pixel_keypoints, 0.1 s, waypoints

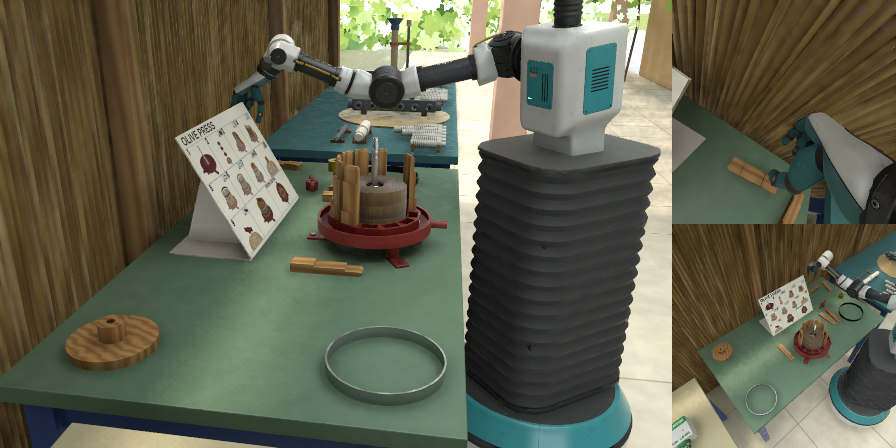R -255 -306 1811, 1 93 37, -99 -5 15, 27, tips 15 18 124, 15 75 125, 6 44 74, -10 40 66, -22 39 59. Base. Camera 560, 0 -93 -36

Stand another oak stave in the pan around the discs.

R410296507422358506404357507t500499500i500500500m500500500r500500500l500500500 B501500500
